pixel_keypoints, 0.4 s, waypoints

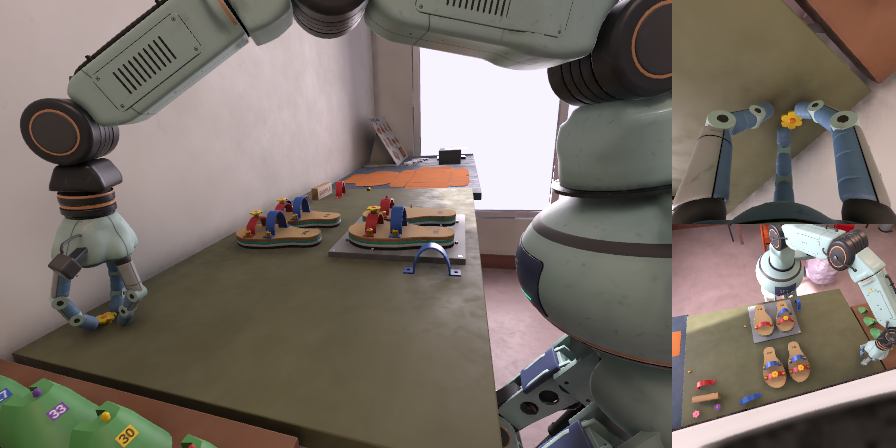R -322 127 486, -4 95 32, -97 -12 22, 29, tips 0 -22 147, 20 11 147, -20 11 147. Base. Camera 254, -8 -95 -29

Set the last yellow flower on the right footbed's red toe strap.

R260511499291634497258624501t500494500i503503499m497503499 B500500500
